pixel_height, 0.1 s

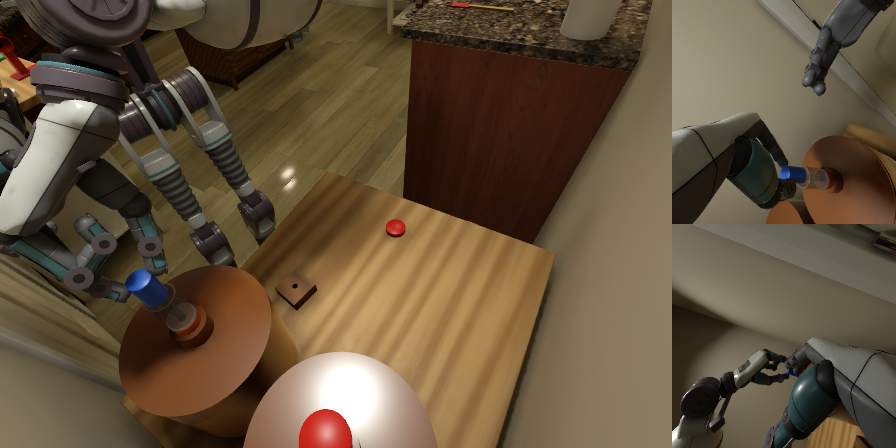R -402 255 318, 97 -21 13, 16 15 -98, 119, tips 21 -14 152, 30 130 154, 6 130 155. L -247 283 181, 29 91 -31, 73 0 68, 11, tips 22 -35 153, 23 -77 155, 9 -55 78. Base. Camera 628, -9 77 63, 99 11 0

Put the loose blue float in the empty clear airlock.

R043177373500500500500t500500500i500500500 L136280334500500500489t500489497i501512497m500500500 B500500500
